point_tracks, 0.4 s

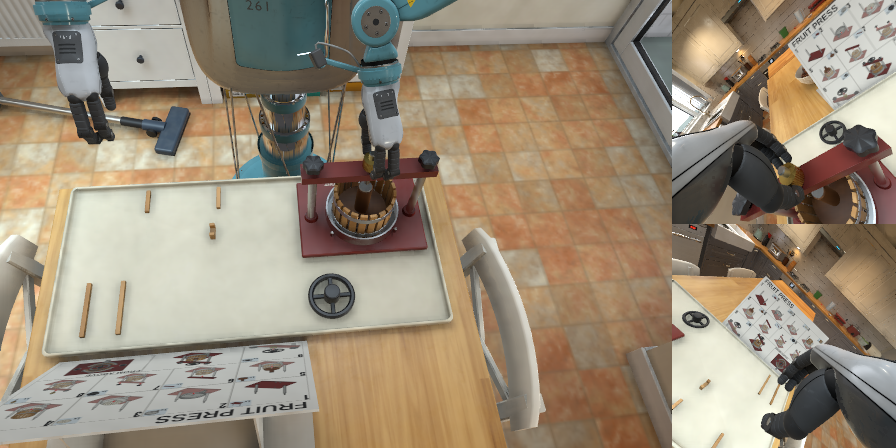R -342 -158 713, -6 48 87, 10 88 -47, 44, tips 15 17 124, 21 76 125, 4 77 125. L 62 -107 809, -7 48 87, -34 -84 43, 34, tips 15 -22 124, 21 -71 126, 4 -72 125. Base. Camera 860, 6 -48 -88
0: (72.3, 53.7, 0.608)
1: (108.5, 101.0, 0.729)
2: (102.9, 134.3, 0.698)
3: (0.015, 0.017, 0.124)
4: (0.021, 0.076, 0.125)
5: (0.004, 0.077, 0.125)
10: (383.1, 110.9, 0.704)
11: (365.8, 147.2, 0.820)
12: (377.7, 172.3, 0.797)
13: (0.015, -0.022, 0.124)
14: (0.021, -0.071, 0.126)
15: (0.004, -0.072, 0.125)
base: (0.000, 0.000, 0.000)

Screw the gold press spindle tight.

0: (72.0, 53.9, 0.609)
1: (108.3, 101.2, 0.729)
2: (102.7, 134.5, 0.698)
10: (382.9, 110.7, 0.703)
11: (356.5, 155.5, 0.810)
12: (387.7, 163.6, 0.806)
